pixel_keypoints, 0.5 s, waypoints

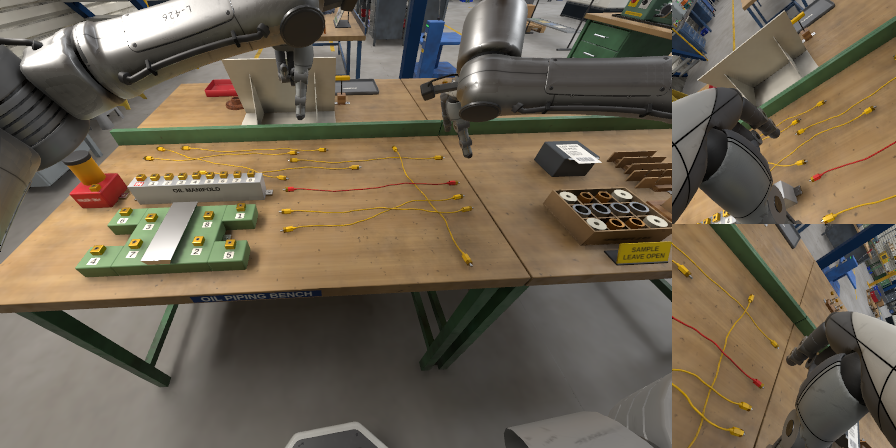R 259 -188 575, 31 66 68, 2 -72 69, 71, tips 9 -10 133, 17 108 136, 6 47 80, -10 43 72. L -66 -245 517, 0 69 72, 15 71 -69, 74, tips 9 10 133, 17 -112 134, 6 -47 80, -11 -44 71. Base. Head -9 46. Camera 540, 0 -69 -72

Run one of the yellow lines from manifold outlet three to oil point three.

R615285505623387500609355507t500500500i500505498m500500500r500499500 L457200507466327510463301502t500500500i500500501m501500500r500500500 B467471488
